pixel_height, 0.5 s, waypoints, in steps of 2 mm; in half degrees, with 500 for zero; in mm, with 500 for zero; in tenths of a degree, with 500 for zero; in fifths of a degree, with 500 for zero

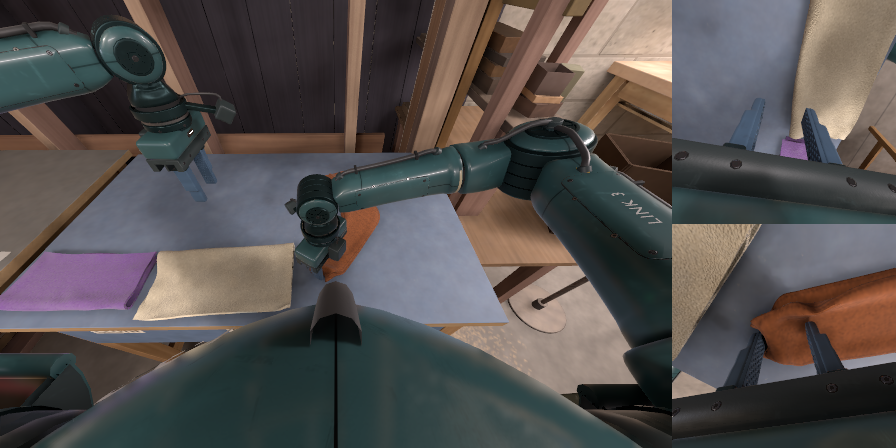R -24 449 257, 3 100 3, 53 -4 85, 47. L -252 282 331, -1 100 -1, 0 -1 -100, 42. Base. Head 0 50. Camera 1243, 0 77 64, 100 0 0

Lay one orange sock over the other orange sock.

R329260395499499500482 L203185481500500500500 B500500500
